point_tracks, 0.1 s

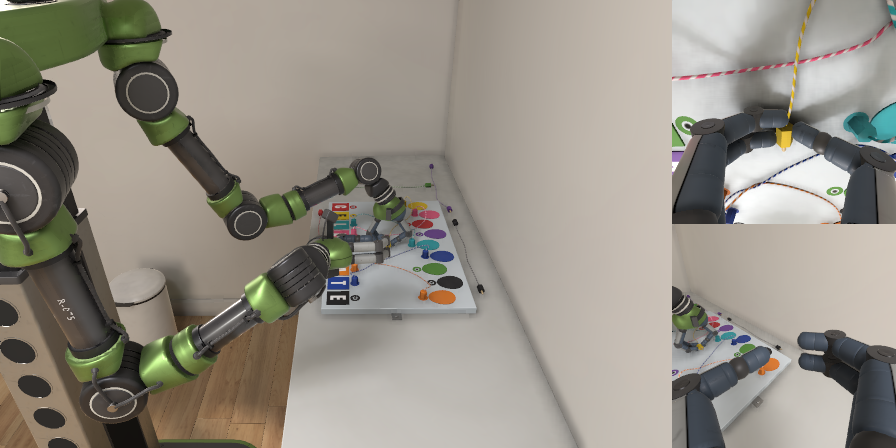R 85 33 963, 84 -19 51, 54 17 -82, 25, tips 0 -22 129, 12 21 130, -12 21 131. L 149 62 1398, 1 89 45, 99 6 -14, 7, tips 0 15 129, 12 -4 130, -12 -13 130. Base. Camera 1629, -3 -87 -50
0: (326.7, 252.7, 0.902)
1: (371.1, 237.4, 0.982)
2: (385.1, 242.0, 0.944)
3: (0.000, -0.022, 0.129)
4: (0.012, 0.021, 0.130)
5: (-0.012, 0.021, 0.131)
10: (388.5, 206.6, 1.344)
11: (391.4, 244.7, 1.396)
12: (382.0, 244.1, 1.400)
13: (0.000, 0.015, 0.129)
14: (0.012, -0.004, 0.130)
15: (-0.012, -0.013, 0.130)
base: (0.000, 0.000, 0.000)

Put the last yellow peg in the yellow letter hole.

0: (326.6, 252.7, 0.902)
1: (371.1, 237.3, 0.982)
2: (385.1, 241.9, 0.944)
5: (-0.012, 0.020, 0.131)
10: (388.3, 205.7, 1.342)
11: (389.9, 243.9, 1.395)
12: (382.9, 243.4, 1.397)
13: (0.000, 0.011, 0.127)
14: (0.012, -0.002, 0.129)
15: (-0.012, -0.010, 0.129)
